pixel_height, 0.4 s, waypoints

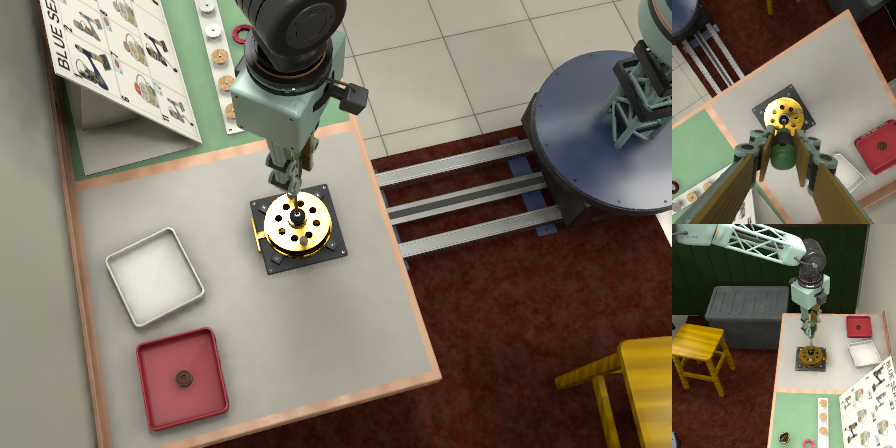R -33 842 441, 0 100 0, -42 0 -91, 29. Camera 1050, 3 92 39, 100 -3 0

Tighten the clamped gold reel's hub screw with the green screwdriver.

R294168205501578500472
